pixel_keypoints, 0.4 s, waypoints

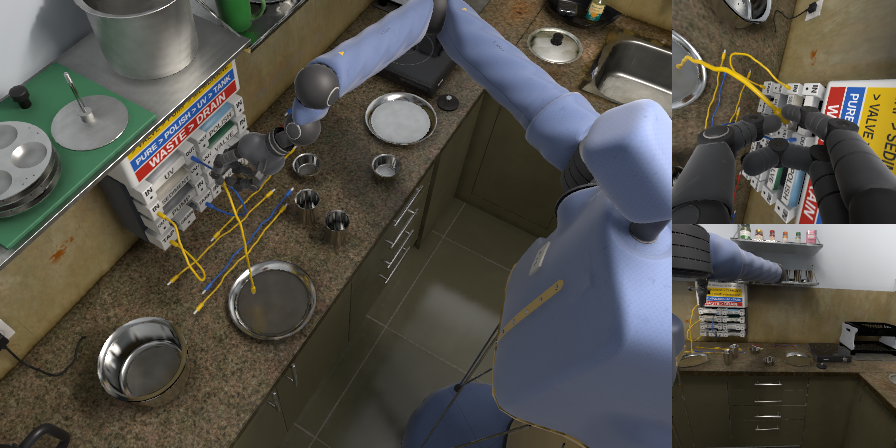R -262 -111 1365, -73 35 59, -66 -58 -48, 0, tips 0 -15 170, 15 6 175, -15 -26 119. Base. Camera 1502, 0 -55 -83

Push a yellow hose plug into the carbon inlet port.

R411398499382433500375425500t500511494i500482490m500500500 B500500500
